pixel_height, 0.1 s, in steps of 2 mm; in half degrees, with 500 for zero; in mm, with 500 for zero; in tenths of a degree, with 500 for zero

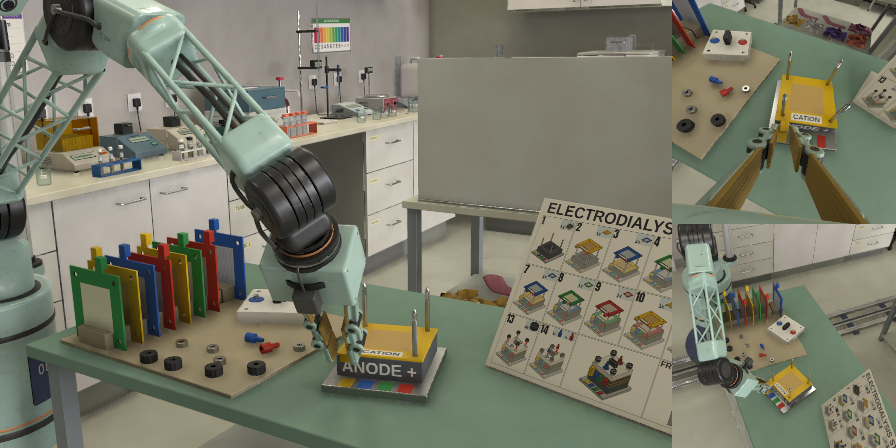R -4 463 1128, 17 82 55, 96 0 -29, 25. Base. Camera 1397, -1 23 97, 100 3 0

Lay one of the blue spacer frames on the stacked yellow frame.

R334322485497501502501 B500500500
